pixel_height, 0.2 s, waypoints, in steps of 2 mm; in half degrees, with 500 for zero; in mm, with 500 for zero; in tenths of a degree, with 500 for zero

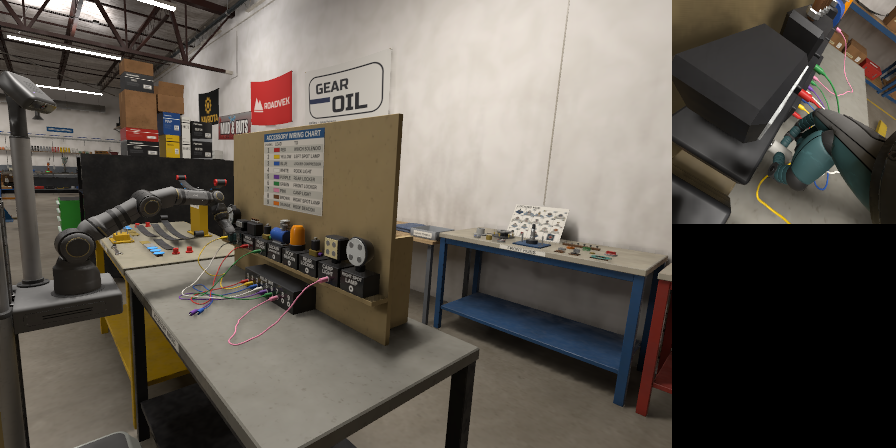R -458 344 1581, 5 95 32, 58 23 -78, 4, tips 15 27 91, 15 48 92, 6 38 53. Base. Camera 1383, 1 15 99, 100 -4 0

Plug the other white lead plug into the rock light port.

R233242520500500500496t503519489i504482487m500500501 B500500500
